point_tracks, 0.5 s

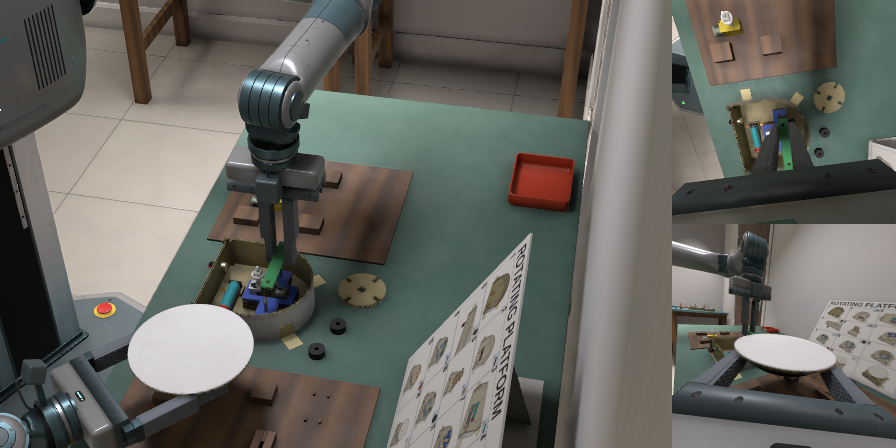R -183 170 1385, 82 -37 43, 57 51 -65, 114. L -79 42 1568, 2 78 62, 97 13 -19, 18. Base. Camera 1093, -2 -78 -63
0: (106.1, 397.4, 1.333)
1: (167.3, 326.3, 1.428)
2: (218.1, 388.1, 1.341)
10: (275.6, 184.9, 1.493)
11: (292.6, 253.5, 1.564)
12: (267.7, 250.0, 1.571)
base: (0.000, 0.000, 0.000)

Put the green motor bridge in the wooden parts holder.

0: (106.6, 397.7, 1.333)
1: (168.2, 327.0, 1.427)
2: (218.0, 387.5, 1.342)
10: (351.6, 208.7, 1.431)
11: (365.4, 278.9, 1.502)
12: (339.6, 275.2, 1.510)
